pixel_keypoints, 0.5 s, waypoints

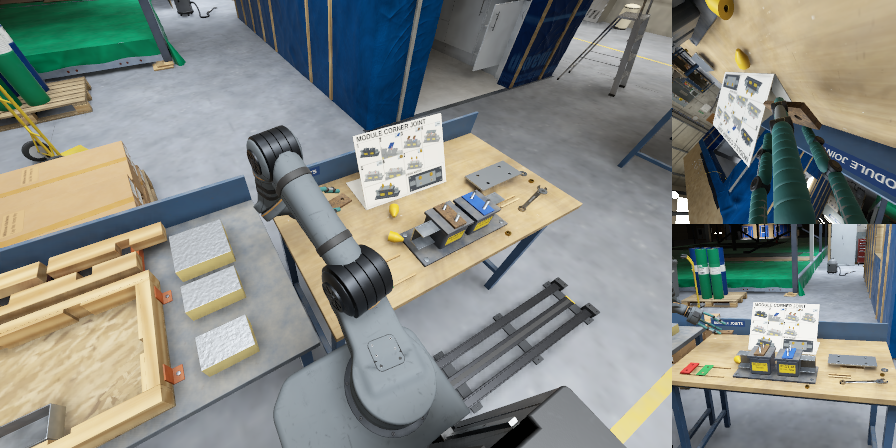R -13 -84 998, 56 -11 82, -37 86 36, 60. Base. Camera 1637, 0 -66 -76

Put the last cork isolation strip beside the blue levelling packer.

R475466500499451502493476498 B500491500
